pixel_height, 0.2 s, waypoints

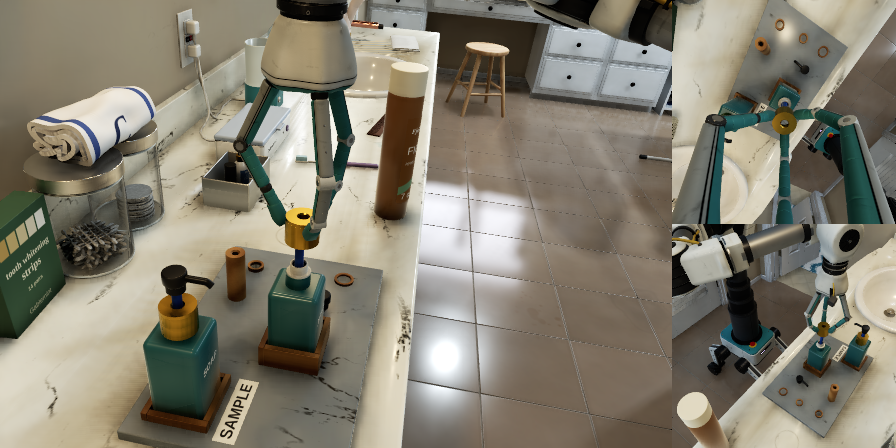R -16 286 476, 0 100 0, 98 0 -19, 31, tips 0 -21 199, 20 11 199, -18 12 199. Base. Camera 497, 4 52 85, 100 -7 0

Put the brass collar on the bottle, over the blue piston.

R299235184500500500485t500512496i483490494m516490495 B500500500
